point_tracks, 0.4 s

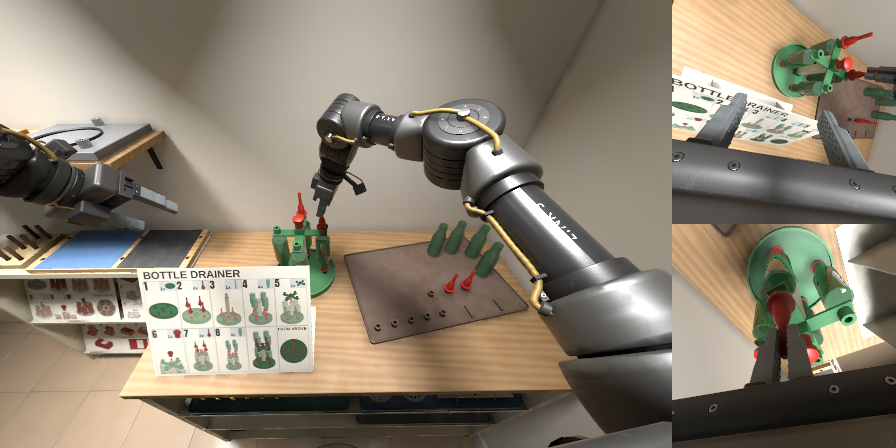R -44 -37 684, -25 69 68, -25 63 -74, 9. L -356 -15 448, 30 31 90, 90 -39 -17, 76. Base. Head -9 40. Camera 713, 0 -76 -65
0: (329.9, 177.0, 0.603)
1: (321.7, 207.7, 0.695)
2: (318.8, 213.3, 0.674)
10: (69.8, 187.7, 0.340)
11: (171.8, 205.1, 0.440)
12: (133.7, 224.9, 0.457)
base: (0.000, 0.000, 0.000)
head: (-0.152, 0.702)

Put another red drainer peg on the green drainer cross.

0: (330.1, 176.9, 0.602)
1: (323.1, 205.2, 0.703)
2: (317.7, 215.8, 0.663)
10: (69.8, 187.7, 0.340)
11: (171.8, 205.1, 0.440)
12: (133.7, 224.9, 0.456)
